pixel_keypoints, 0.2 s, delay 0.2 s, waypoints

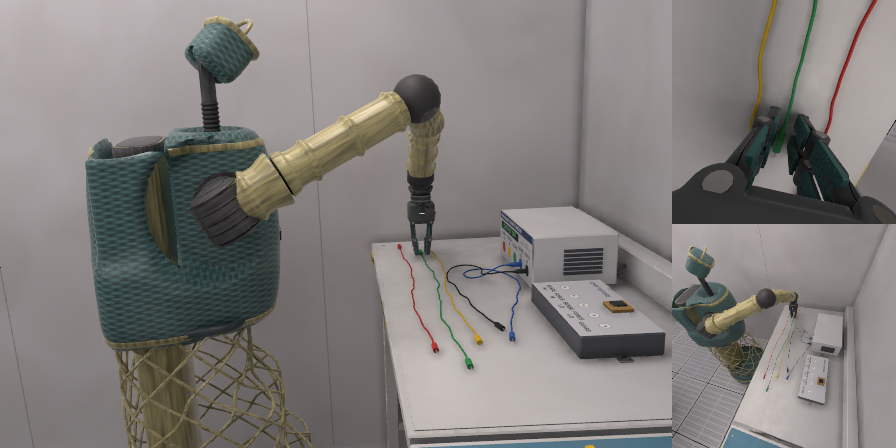R 272 75 2008, 5 97 23, -100 4 2, 22. Base. Camera 1441, -5 -97 -24

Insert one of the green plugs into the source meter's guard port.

R583485502590539502577540502 B500500500
